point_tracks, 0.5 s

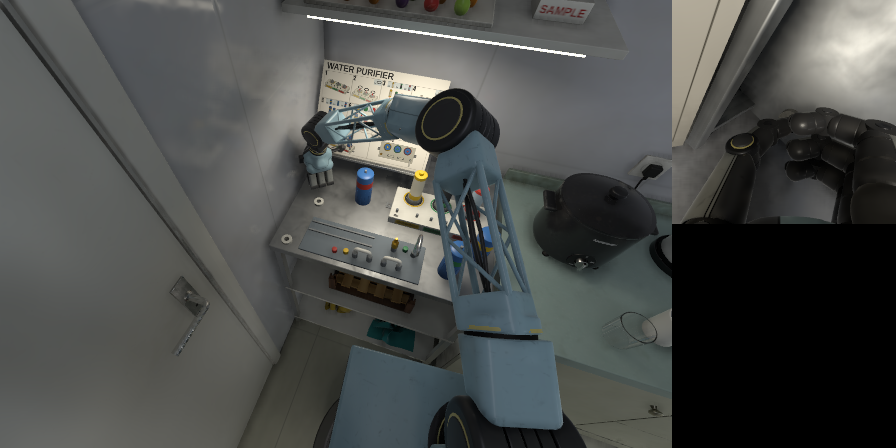R -78 -191 1180, -10 33 94, 32 90 -29, 0, tips 0 -1 176, 30 14 132, 0 14 132, -30 14 133. Base. Camera 1674, 0 -59 -81
0: (316.0, 156.8, 1.068)
1: (313.9, 171.2, 1.183)
2: (315.5, 175.7, 1.177)
3: (0.000, -0.001, 0.176)
4: (0.030, 0.014, 0.132)
5: (0.000, 0.014, 0.132)
6: (-0.030, 0.014, 0.133)
base: (0.000, 0.000, 0.000)

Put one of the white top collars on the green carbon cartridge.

0: (320.5, 165.7, 1.051)
1: (318.2, 179.6, 1.167)
2: (319.8, 184.2, 1.161)
3: (0.000, 0.000, 0.177)
4: (0.030, 0.014, 0.133)
5: (0.000, 0.015, 0.132)
